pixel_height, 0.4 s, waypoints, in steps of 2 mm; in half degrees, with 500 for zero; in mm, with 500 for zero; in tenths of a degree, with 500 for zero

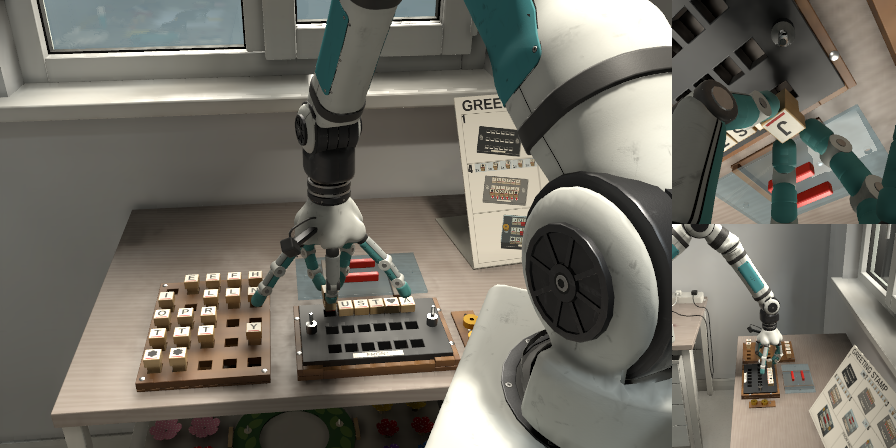R -12 543 796, 0 100 0, -9 0 100, 23, tips 0 -19 147, 106 -35 135, 12 15 147, -12 17 147, -105 -34 135. Base. Camera 1350, 0 48 88, 100 1 0

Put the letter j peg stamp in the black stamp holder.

R329288402500502500485t500503499i500500500m499498499r501498499l500500501 B500500500
